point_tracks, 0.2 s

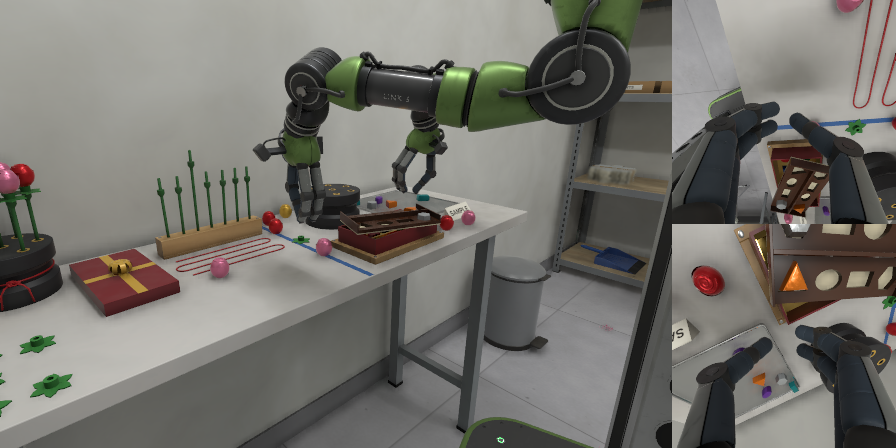R 181 -93 1022, -26 91 31, -88 -9 -47, 25, tips 0 -22 145, 12 21 147, -12 21 147. L -59 -21 752, 3 96 28, -49 -23 84, 11, tips 0 15 145, 12 -13 146, -12 -14 147. Base. Camera 334, -1 -95 -31
0: (424.7, 137.4, 0.984)
1: (416.0, 186.4, 1.033)
2: (401.3, 184.0, 1.011)
3: (0.000, -0.022, 0.145)
4: (0.012, 0.021, 0.147)
5: (-0.012, 0.021, 0.147)
10: (298.9, 143.8, 0.719)
11: (298.8, 209.4, 0.766)
12: (306.2, 212.9, 0.739)
13: (0.000, 0.015, 0.145)
14: (0.012, -0.013, 0.146)
15: (-0.012, -0.014, 0.147)
base: (0.000, 0.000, 0.000)

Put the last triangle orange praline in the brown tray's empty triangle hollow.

0: (421.8, 136.6, 1.021)
1: (411.5, 183.7, 1.070)
2: (395.1, 178.6, 1.062)
3: (0.000, -0.021, 0.145)
10: (299.0, 143.9, 0.719)
11: (298.9, 209.5, 0.765)
12: (306.4, 213.0, 0.739)
